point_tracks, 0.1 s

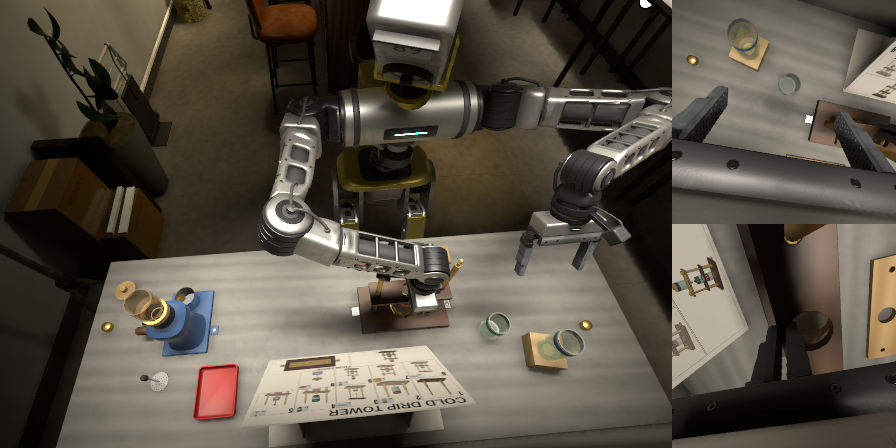R 186 185 814, 1 52 86, -8 -85 51, 7. L 432 84 673, 6 83 56, -100 9 -3, 110. Base. Camera 1705, -2 -52 -86
0: (421.3, 280.9, 0.711)
1: (412.1, 304.2, 0.807)
2: (409.9, 293.6, 0.821)
10: (568.3, 214.8, 0.606)
11: (517.0, 267.8, 0.671)
12: (579.8, 261.7, 0.675)
base: (0.000, 0.000, 0.000)

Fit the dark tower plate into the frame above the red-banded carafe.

0: (421.3, 280.9, 0.711)
1: (412.9, 308.5, 0.801)
2: (409.1, 289.5, 0.826)
10: (568.3, 214.7, 0.606)
11: (517.0, 267.7, 0.671)
12: (579.8, 261.7, 0.675)
